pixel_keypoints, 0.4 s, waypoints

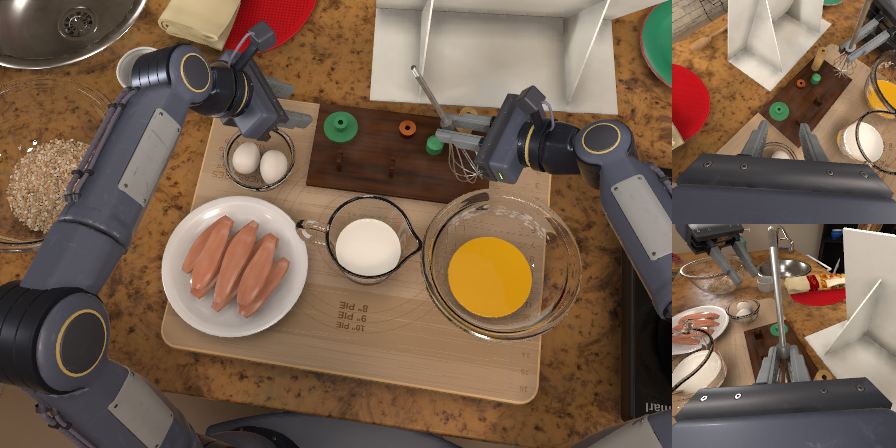R 162 -136 940, -75 -24 62, 47 -85 23, 17. L -60 -166 927, 56 -1 83, 48 82 -31, 44. Base. Camera 1914, -2 -33 -94

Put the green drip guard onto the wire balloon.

R706403525623368501630352497 L442306584500342578479298574
